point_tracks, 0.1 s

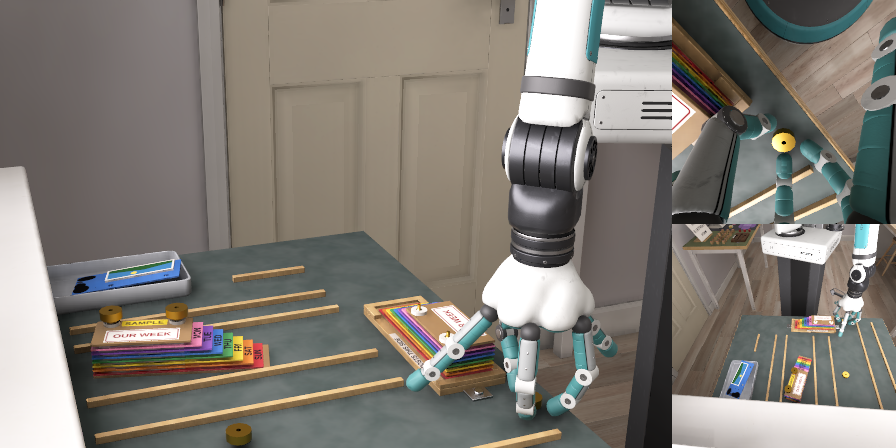R 197 171 957, 0 94 34, 30 33 -90, 36, tips 0 -26 147, 113 -37 129, 16 22 147, -15 21 146, -111 -36 131. Base. Camera 1264, 0 -94 -34
0: (538.1, 282.8, 0.915)
1: (516.4, 378.3, 0.982)
2: (543.5, 405.5, 0.932)
3: (0.000, -0.026, 0.147)
4: (0.113, -0.037, 0.129)
5: (0.016, 0.022, 0.147)
6: (-0.015, 0.021, 0.146)
7: (-0.111, -0.036, 0.131)
base: (0.000, 0.000, 0.000)

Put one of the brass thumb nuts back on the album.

0: (537.7, 284.9, 0.917)
1: (516.0, 380.2, 0.983)
2: (543.0, 407.4, 0.933)
4: (0.112, -0.037, 0.130)
5: (0.016, 0.021, 0.147)
6: (-0.014, 0.021, 0.146)
7: (-0.114, -0.037, 0.128)
